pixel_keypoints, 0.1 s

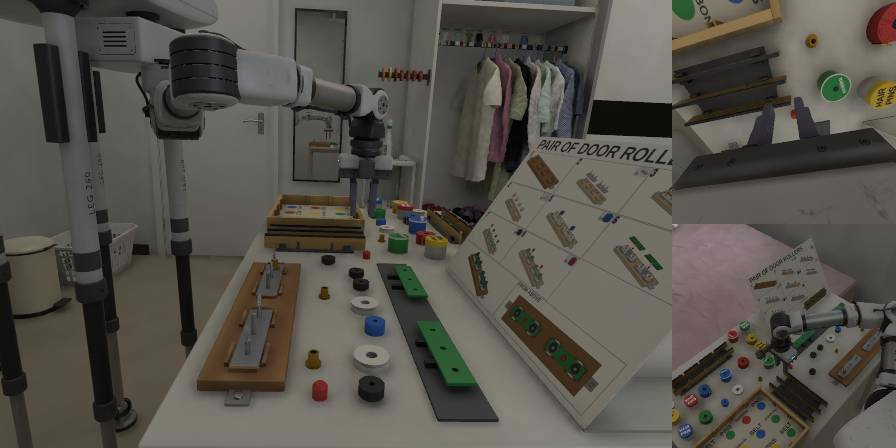R 57 -30 867, -5 97 25, 100 4 4, 28. Base. Camera 274, 4 -97 -25

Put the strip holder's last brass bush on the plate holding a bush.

R541405549528483548549484548 B500500500
